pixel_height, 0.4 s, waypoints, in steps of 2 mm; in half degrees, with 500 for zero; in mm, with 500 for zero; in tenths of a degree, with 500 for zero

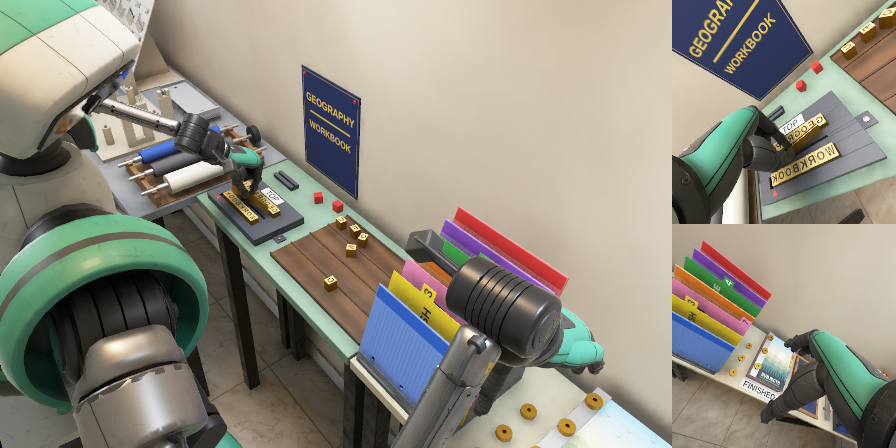R 198 493 337, 0 100 0, 82 0 58, 96, tips 15 -12 123, 21 106 124, 4 106 125, -13 107 122, -28 104 102. L -197 725 982, -4 100 9, -76 3 -65, 0, tips 17 -40 124, 16 -54 126, 7 -45 63, -11 -43 56, -22 -42 51. Base. Camera 1585, 0 64 77, 100 0 0

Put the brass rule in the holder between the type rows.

R520375546 L247191430504510501501t502488496i502515494m500500500r500500500l500500500 B500500500
